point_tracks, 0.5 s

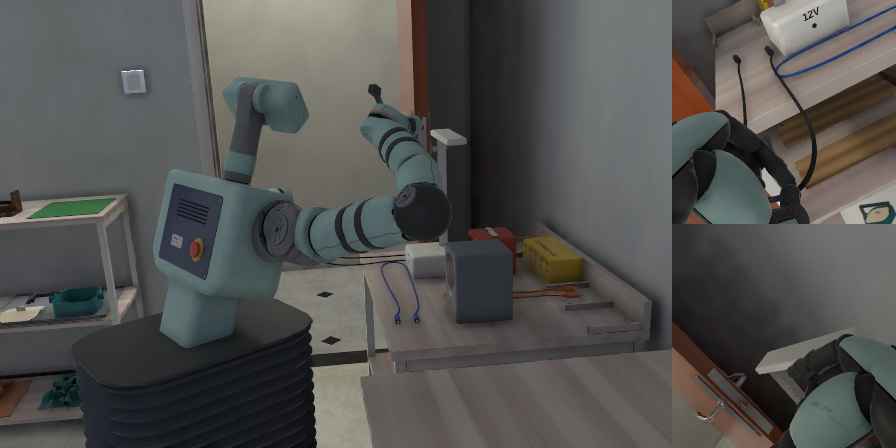R 135 -218 1457, -28 -9 96, 96 -5 28, 61, tips 13 -11 103, 13 89 104, 5 37 63. L -43 101 1808, 12 99 -12, -99 10 -13, 0, tips 14 -31 91, 16 -42 92, 5 -38 53. Base. Camera 574, -6 -96 -26
0: (418.1, 121.1, 1.342)
1: (379.1, 124.5, 1.446)
2: (413.2, 124.2, 1.468)
3: (0.013, -0.011, 0.103)
4: (0.013, 0.089, 0.104)
5: (0.005, 0.037, 0.063)
10: (314.6, 216.8, 1.822)
11: (315.9, 260.3, 1.806)
12: (323.1, 259.5, 1.809)
13: (0.014, -0.031, 0.091)
14: (0.016, -0.042, 0.092)
15: (0.005, -0.038, 0.053)
base: (0.000, 0.000, 0.000)

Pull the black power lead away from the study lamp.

0: (418.0, 120.9, 1.342)
1: (379.1, 124.4, 1.446)
2: (413.2, 124.1, 1.468)
3: (0.013, -0.010, 0.103)
4: (0.014, 0.089, 0.104)
10: (300.3, 220.6, 1.829)
11: (301.2, 264.0, 1.813)
12: (308.4, 263.3, 1.816)
13: (0.015, -0.037, 0.088)
14: (0.017, -0.037, 0.089)
15: (0.005, -0.037, 0.053)
